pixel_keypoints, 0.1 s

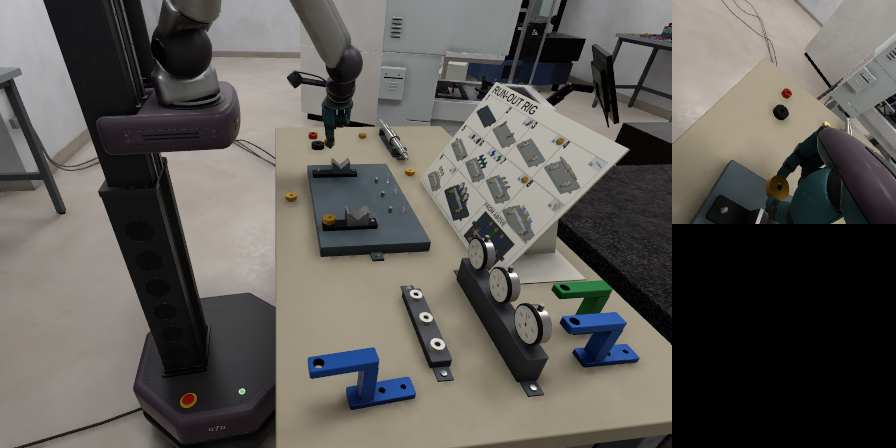R -17 -217 989, -3 83 55, -10 -55 83, 12, tips 15 26 124, 15 63 125, 7 44 65, -9 41 58, -21 39 54. Base. Camera 1331, 4 -84 -55

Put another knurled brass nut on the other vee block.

R488302493488377498486372487t501518495i502483495m500500500r500500499l501500500 B500500500
